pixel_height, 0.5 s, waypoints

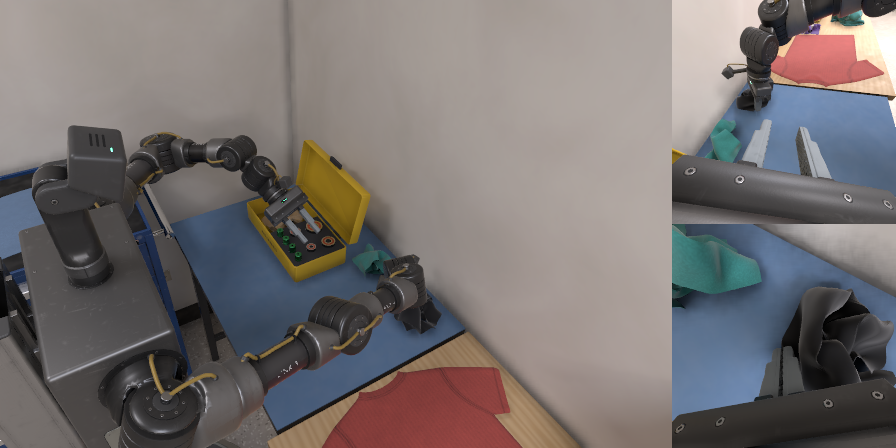R 201 1057 893, 9 95 29, 95 0 -31, 2. L -45 852 956, 66 53 -53, -73 29 -62, 33. Base. Camera 1072, 2 65 76, 100 -3 0

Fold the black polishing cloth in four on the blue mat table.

R392298061500499500498 L309233220500500500500
